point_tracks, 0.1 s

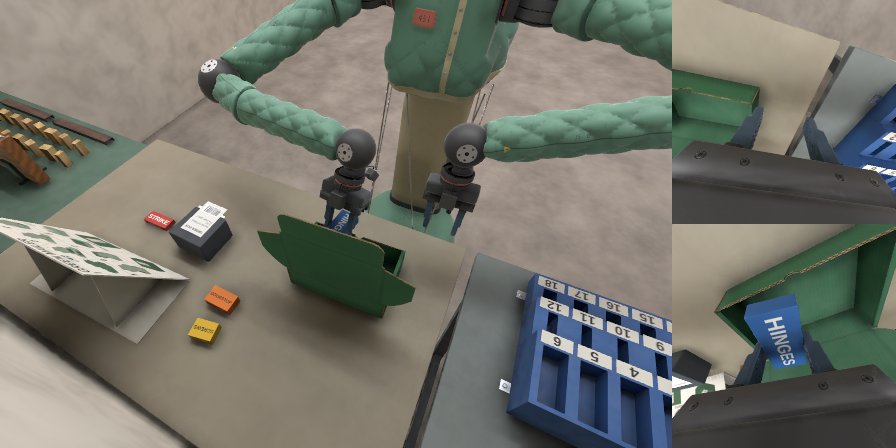R 5 12 812, -18 83 53, 83 42 -38, 49. L 251 3 787, -6 78 63, 90 31 -30, 56. Base. Camera 781, -3 -63 -77
0: (346.5, 184.7, 0.749)
1: (325.6, 221.9, 0.825)
2: (348.7, 233.8, 0.799)
10: (453.3, 181.8, 0.712)
11: (455.3, 229.4, 0.776)
12: (423.6, 219.6, 0.798)
base: (0.000, 0.000, 0.000)

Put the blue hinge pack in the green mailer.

0: (365.7, 192.9, 0.730)
1: (344.2, 232.1, 0.803)
2: (368.0, 241.9, 0.781)
10: (453.3, 181.8, 0.712)
11: (455.3, 229.4, 0.776)
12: (423.7, 219.7, 0.798)
